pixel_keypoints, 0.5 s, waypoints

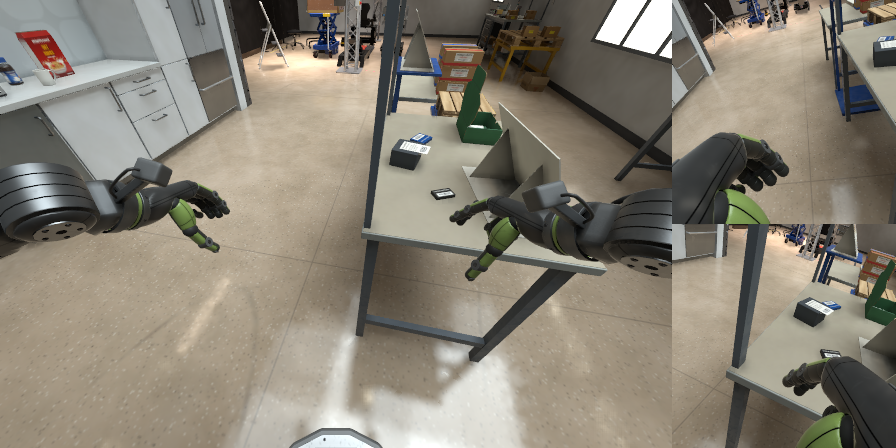R 223 34 431, -37 56 74, 14 -75 64, 96, tips 15 -12 123, 24 105 124, 6 106 125, -10 40 66, -21 39 60. L -219 5 461, 38 57 73, 13 75 -65, 70, tips 15 -4 124, 21 -89 125, 3 -89 126, -12 -90 121, -27 -88 109. Base. Head 0 43. Camera 555, 0 -73 -68

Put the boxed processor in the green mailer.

R693462501633570505621492497t500500500i500500500r500500500l500500500 L324436501377534496385475504t500500500i500501501m500501500l499496498 B559652430 E500500
